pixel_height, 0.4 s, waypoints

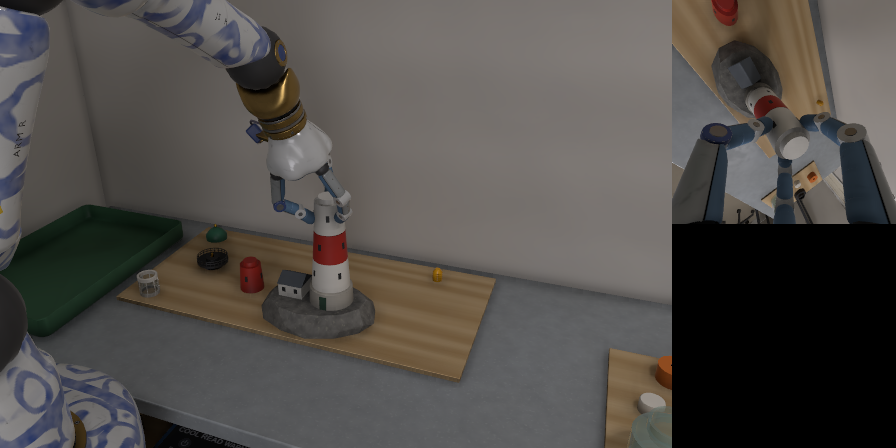R -25 379 826, 29 92 27, 92 -35 18, 37, tips 0 -22 145, 24 15 146, -24 16 146. Base. Camera 571, -1 44 90, 100 2 0

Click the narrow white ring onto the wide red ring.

R324215181500500500485t500526486i465479476m535478476 B500500500
